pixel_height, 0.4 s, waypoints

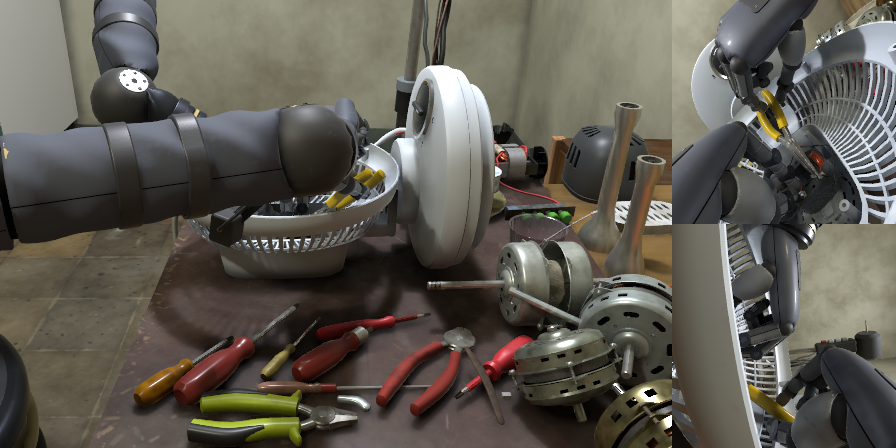R 26 282 663, 52 67 53, -42 -34 84, 5, tips 15 32 125, 15 61 125, 7 43 74, -10 40 65, -22 39 59. L -55 346 697, 39 92 6, -92 39 -1, 0, tips 14 -40 122, 23 -48 125, 6 -57 125, -10 -41 60, -22 -40 54. Camera 396, 1 45 89, 100 -2 0

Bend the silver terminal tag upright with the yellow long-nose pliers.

R355184109495502504499t500500499i500500500m500500500r500500500l500500501 L283227036500500502500t502498500i500502499m500506499r500500500l500500500
